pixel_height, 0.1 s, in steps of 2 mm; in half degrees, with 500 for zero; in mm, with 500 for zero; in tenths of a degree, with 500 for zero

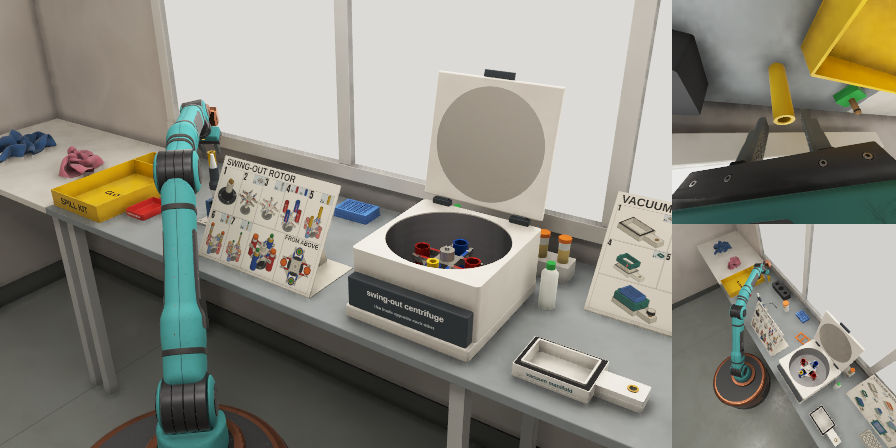R -486 848 2387, 6 81 58, -99 0 11, 45. Base. Camera 1773, -1 44 90, 100 3 0

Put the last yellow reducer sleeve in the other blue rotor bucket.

R210150463500500500460 B500500500
